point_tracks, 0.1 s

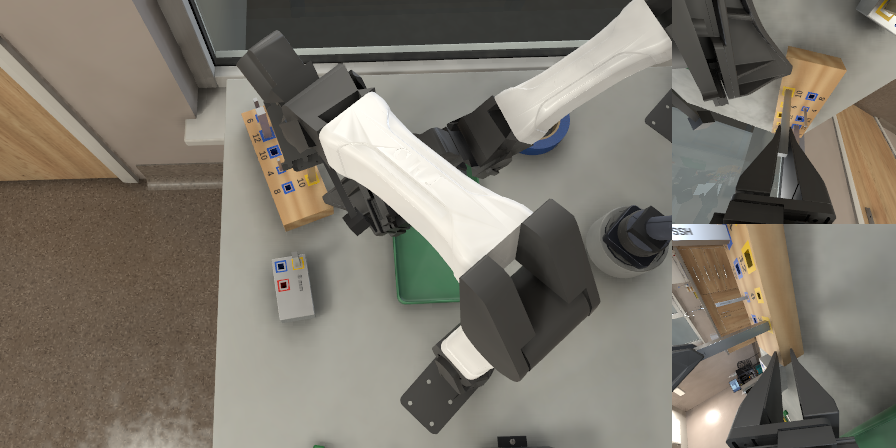R -4 -41 824, -76 45 48, 55 4 83, 17. L -36 -90 758, -15 -13 98, -93 35 -9, 9. Camera 812, -1 -29 -96
0: (396.5, 155.9, 0.767)
1: (325.3, 195.2, 0.809)
2: (338.7, 197.1, 0.840)
10: (319.0, 159.2, 0.640)
11: (299.0, 161.8, 0.757)
12: (318.8, 154.6, 0.760)

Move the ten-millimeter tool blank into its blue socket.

0: (396.4, 155.9, 0.767)
1: (325.4, 195.2, 0.809)
2: (338.6, 197.1, 0.839)
10: (310.5, 148.1, 0.629)
11: (297.4, 152.6, 0.747)
12: (311.1, 147.6, 0.748)
